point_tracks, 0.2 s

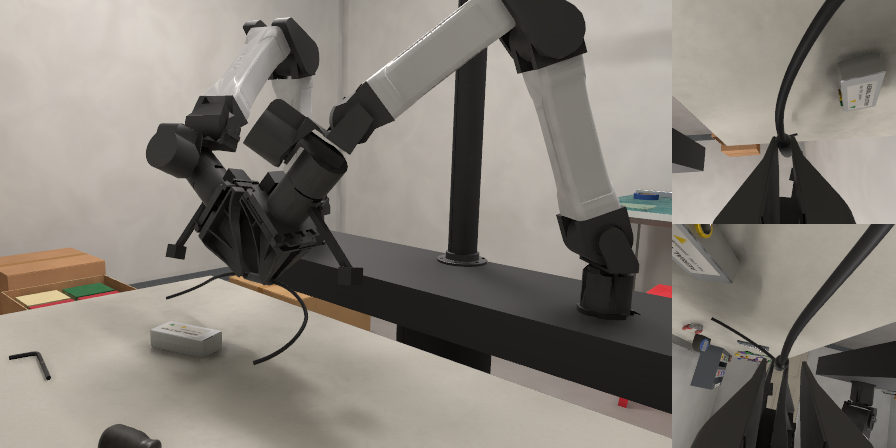R -130 63 854, 57 66 -48, 63 2 78, 28. L -91 72 818, -54 62 57, -65 12 -75, 11. Camera 1100, 1 -99 -16
0: (204.7, 212.1, 0.912)
1: (231.4, 268.0, 0.836)
2: (256.3, 266.6, 0.873)
10: (314.5, 221.0, 0.750)
11: (260.1, 277.4, 0.807)
12: (276.6, 273.3, 0.830)

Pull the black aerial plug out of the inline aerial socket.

0: (204.6, 214.9, 0.912)
1: (231.2, 271.0, 0.836)
2: (256.3, 269.4, 0.873)
10: (314.6, 221.2, 0.750)
11: (263.0, 276.9, 0.811)
12: (274.0, 274.1, 0.826)
